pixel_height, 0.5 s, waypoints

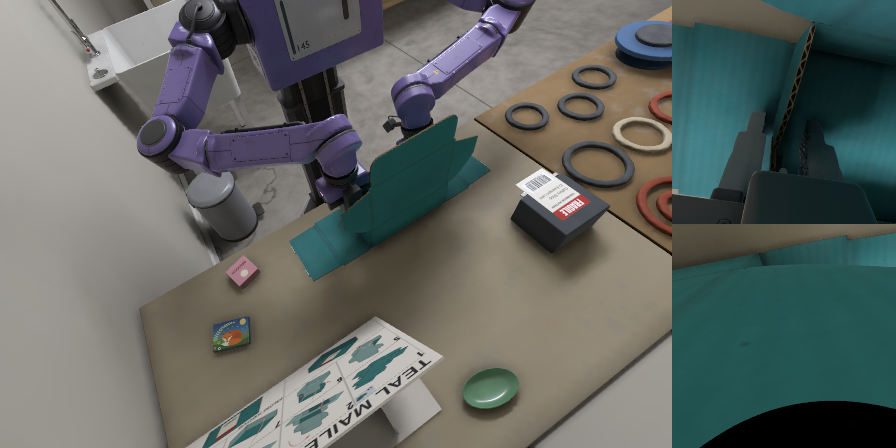R -62 580 413, 0 100 0, -85 0 -52, 0. L 125 628 527, 15 96 -25, -85 0 -52, 30. Base. Camera 653, -13 83 55, 99 15 0

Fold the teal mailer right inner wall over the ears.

R347212073500500500501 L424180018500500500470 B500500500
